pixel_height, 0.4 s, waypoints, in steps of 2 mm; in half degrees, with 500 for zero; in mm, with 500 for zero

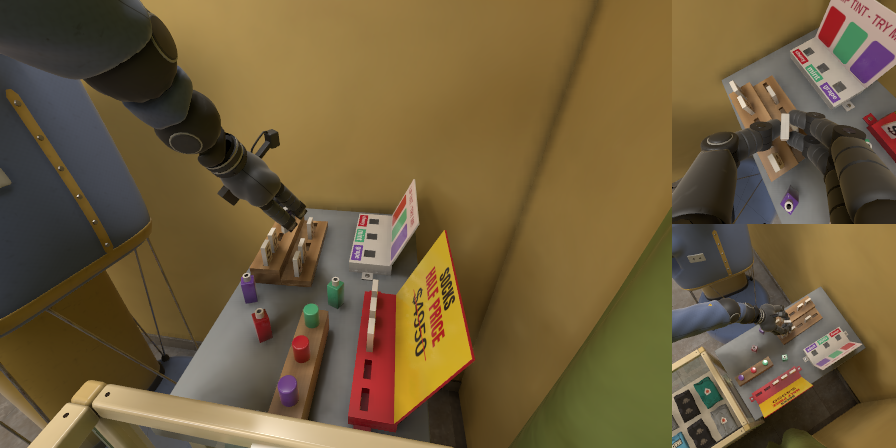R -107 305 520, 29 80 52, 73 16 -66, 4, tips 0 -12 176, 15 13 178, -15 14 178. Camera 1308, -1 54 84, 100 2 0

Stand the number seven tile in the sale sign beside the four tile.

R295226500504560503496t500523488i500480491m500480491
